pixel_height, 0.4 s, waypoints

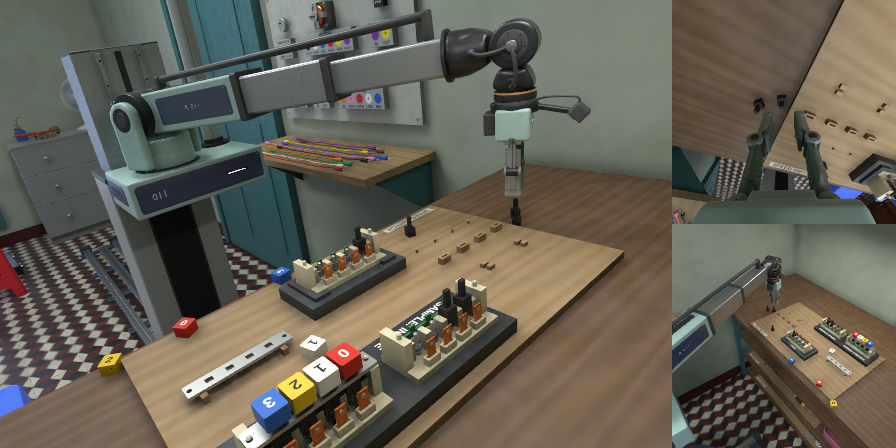R 268 273 720, 0 100 0, -45 0 -89, 26. Base. Camera 352, -6 38 92, 99 15 0

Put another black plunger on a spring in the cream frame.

R516204041501496499500 B500500500
